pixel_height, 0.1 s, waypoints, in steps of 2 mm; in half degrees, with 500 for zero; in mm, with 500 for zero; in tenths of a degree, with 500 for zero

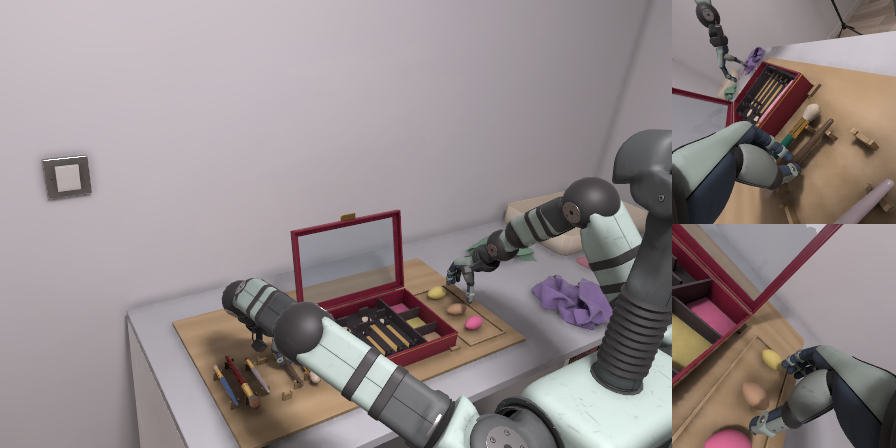R 369 741 1169, 0 100 0, -37 0 93, 72, tips 13 -3 105, 18 81 105, 3 81 105, -10 83 102. L -41 793 928, 0 100 0, -85 0 -52, 0, tips 13 -32 104, 13 -49 105, 6 -37 57, -8 -34 51. Base. Camera 1670, 4 45 89, 100 -8 0

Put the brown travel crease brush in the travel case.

R459289464500499500501t500500500i500501500m500500500r500500500 L285359438500500501501t501490497i502512496m500500498r500500500 B500500500
